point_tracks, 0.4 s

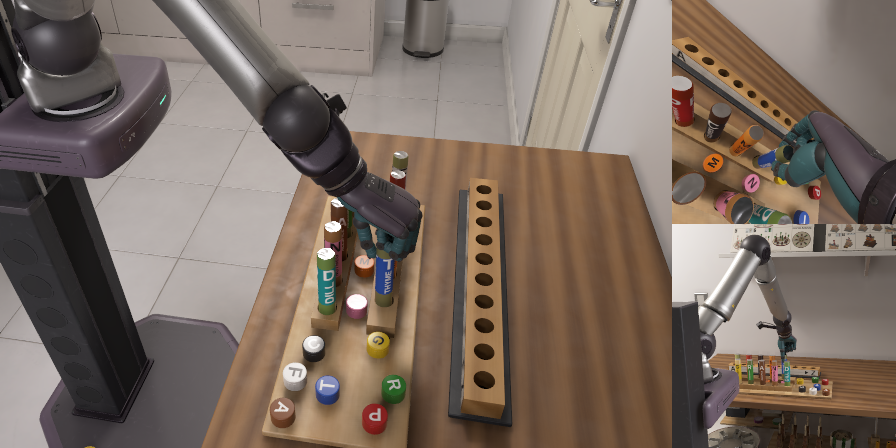R 70 37 803, 0 76 65, 99 10 -12, 11, tips 15 27 124, 15 62 125, 6 44 69, -10 40 61, -21 40 55. Base. Camera 685, -1 -76 -65
0: (391.6, 179.5, 0.724)
1: (375.2, 249.4, 0.805)
2: (397.8, 251.8, 0.801)
3: (0.015, 0.027, 0.124)
4: (0.015, 0.062, 0.125)
5: (0.006, 0.044, 0.069)
6: (-0.010, 0.040, 0.061)
7: (-0.021, 0.040, 0.055)
base: (0.000, 0.000, 0.000)

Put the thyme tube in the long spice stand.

0: (404.9, 149.8, 0.679)
1: (390.3, 227.5, 0.759)
2: (405.9, 229.1, 0.756)
3: (0.016, 0.037, 0.122)
4: (0.017, 0.051, 0.122)
5: (0.006, 0.044, 0.066)
6: (-0.010, 0.041, 0.057)
7: (-0.021, 0.041, 0.052)
